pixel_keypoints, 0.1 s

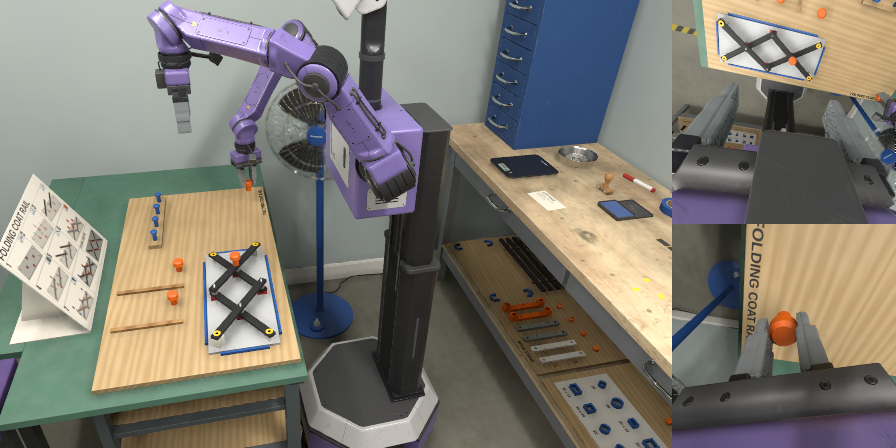R -308 -146 1873, -2 84 54, -83 29 -48, 28. L -349 -242 1232, -1 84 54, -24 -53 81, 94. Base. Camera 1001, 2 -84 -54

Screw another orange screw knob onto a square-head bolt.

R408374488414420485408422492 L341264500348329500349356500 B500500500
